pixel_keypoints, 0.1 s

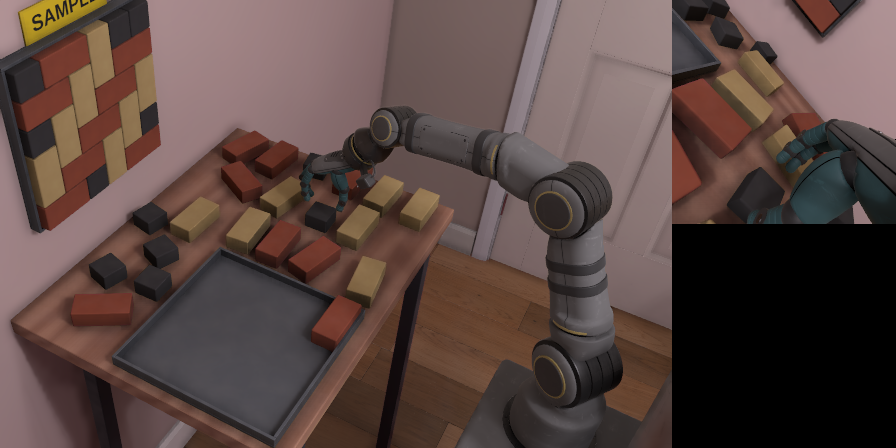R -21 -43 1372, -8 75 66, -90 -34 28, 49, tips 13 8 105, 18 70 106, 4 70 105. Base. Camera 940, 7 -75 -66

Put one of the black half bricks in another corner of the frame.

R491381516502471516471453515t500500500i500500500m500500500
